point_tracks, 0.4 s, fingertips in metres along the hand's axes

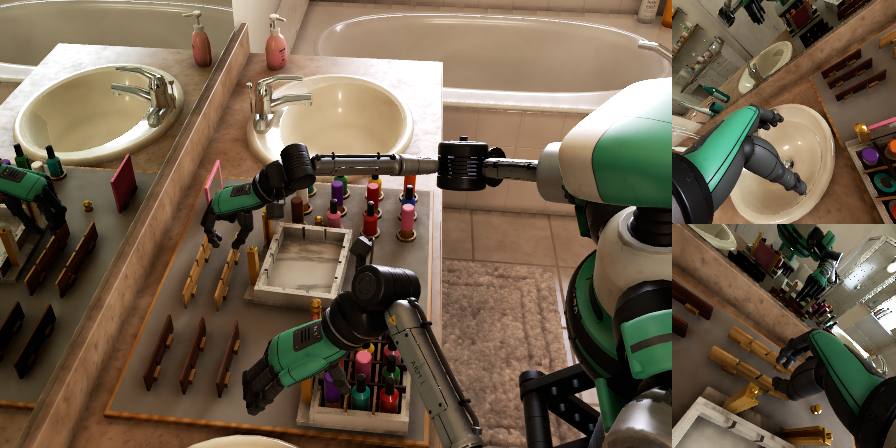R -206 32 1347, -19 74 64, -98 -22 -4, 20, tips 15 29 125, 24 64 125, 6 64 125, -10 40 66, -22 39 59. L -48 217 940, 0 77 64, 100 -3 4, 96, tips 15 12 123, 21 -106 124, 4 -106 125, -13 -107 122, -28 -104 102. Base. Camera 972, -1 -77 -64
0: (231.7, 190.9, 1.270)
1: (236.0, 242.3, 1.348)
2: (215.1, 237.7, 1.347)
3 thumb: (0.015, 0.029, 0.125)
4 index: (0.024, 0.064, 0.125)
5 middle: (0.006, 0.064, 0.125)
6 ring: (-0.010, 0.040, 0.066)
7 little: (-0.022, 0.039, 0.059)
10: (295.2, 326.1, 0.864)
11: (342.6, 386.2, 0.942)
12: (254.3, 390.0, 0.938)
13 thumb: (0.015, 0.012, 0.123)
14 index: (0.021, -0.106, 0.124)
15 middle: (0.004, -0.106, 0.125)
16 ring: (-0.013, -0.107, 0.122)
17 little: (-0.028, -0.104, 0.102)
base: (0.000, 0.000, 0.000)

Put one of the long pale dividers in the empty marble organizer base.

0: (234.2, 200.9, 1.287)
1: (236.6, 250.7, 1.365)
2: (219.4, 247.0, 1.364)
3 thumb: (0.015, 0.034, 0.125)
4 index: (0.024, 0.061, 0.125)
5 middle: (0.006, 0.061, 0.125)
6 ring: (-0.010, 0.039, 0.066)
10: (295.3, 325.9, 0.864)
11: (342.7, 386.1, 0.942)
12: (254.4, 389.8, 0.938)
